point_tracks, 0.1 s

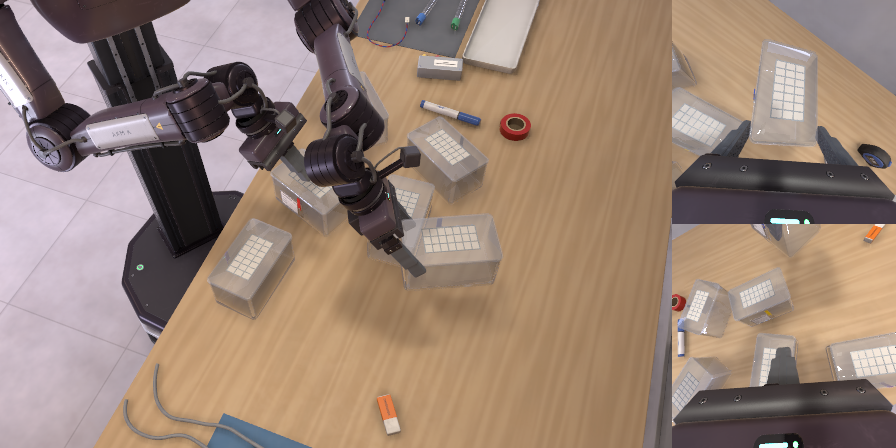R -54 -88 1136, 52 59 61, -53 79 -32, 0. L 119 33 1026, 58 58 57, 6 67 -74, 93. Camera 1032, -4 -58 -81
0: (263.2, 124.6, 1.062)
1: (307.1, 167.7, 1.139)
2: (300.9, 176.6, 1.132)
10: (368.5, 198.1, 0.957)
11: (416.1, 270.3, 0.985)
12: (405.7, 220.1, 1.068)

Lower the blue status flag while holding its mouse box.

0: (258.9, 129.5, 1.067)
1: (305.4, 171.1, 1.141)
2: (298.8, 180.2, 1.135)
10: (368.4, 197.9, 0.958)
11: (415.7, 266.3, 0.990)
12: (406.4, 222.8, 1.063)
